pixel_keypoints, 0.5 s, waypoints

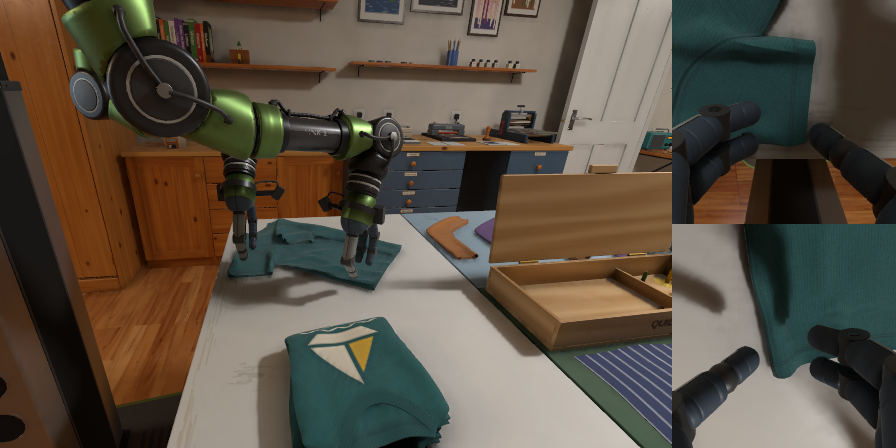R 45 78 647, 3 87 49, 45 -45 77, 32, tips 0 -25 146, 12 24 147, -12 24 146. L -187 48 682, -2 93 36, 9 36 -93, 31, tips 0 25 146, 12 -23 147, -12 -24 147. Base. Camera 362, 3 -93 -37

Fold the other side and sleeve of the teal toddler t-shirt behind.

R530487512522583489532561502t500500500i500500500m500500500 L402471489404565488410544497t500500500i500500500m500500500 B500500500
